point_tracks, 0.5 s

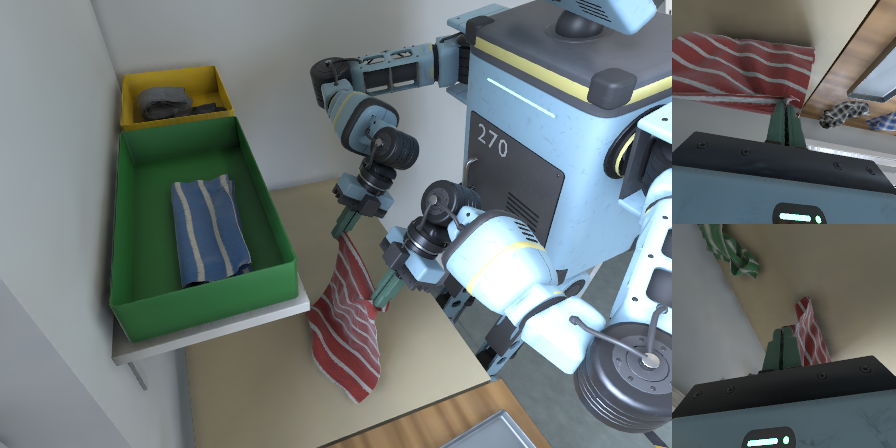R 7 18 848, -50 77 41, 82 26 51, 2. L 78 132 718, -49 77 41, 37 61 -71, 2. Base. Camera 1553, 1 -76 -65
0: (368.8, 185.5, 0.799)
1: (334.0, 230.3, 0.842)
2: (342.5, 232.9, 0.853)
10: (417.8, 246.7, 0.668)
11: (382.0, 301.9, 0.710)
12: (376.4, 292.6, 0.726)
base: (0.000, 0.000, 0.000)

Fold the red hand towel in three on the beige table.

0: (382.2, 199.0, 0.836)
1: (354.7, 243.0, 0.890)
2: (363.5, 244.2, 0.900)
10: (431.8, 259.8, 0.705)
11: (403.9, 311.2, 0.757)
12: (398.8, 303.2, 0.771)
